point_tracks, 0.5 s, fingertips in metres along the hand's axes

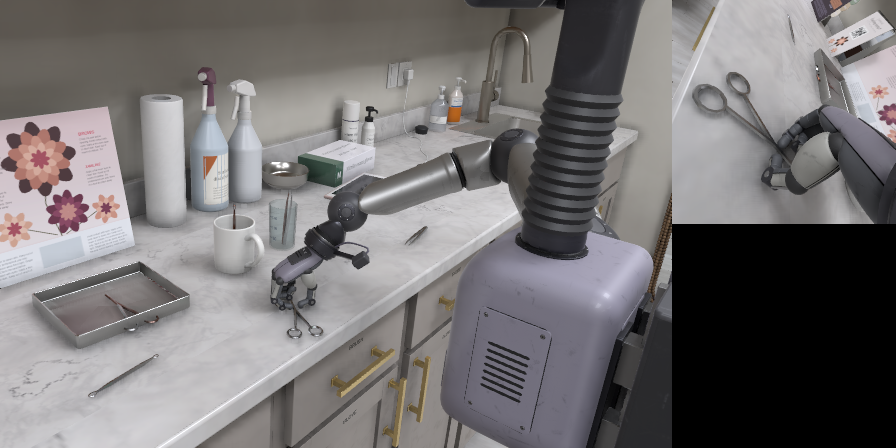R -80 151 1086, -7 92 38, -94 6 -33, 6, tips 14 22 90, 16 43 91, 5 36 63, -8 34 56. Camera 558, 6 -92 -38
0: (292.8, 247.2, 1.040)
1: (296.7, 308.2, 1.090)
2: (282.7, 309.8, 1.082)
3 thumb: (0.014, 0.022, 0.090)
4 index: (0.016, 0.043, 0.091)
5 middle: (0.005, 0.036, 0.063)
6 ring: (-0.008, 0.034, 0.056)

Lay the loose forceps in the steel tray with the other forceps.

0: (293.3, 249.1, 1.042)
1: (296.1, 310.1, 1.091)
2: (285.1, 311.5, 1.085)
3 thumb: (0.015, 0.037, 0.085)
4 index: (0.018, 0.033, 0.085)
5 middle: (0.005, 0.036, 0.057)
6 ring: (-0.008, 0.034, 0.052)
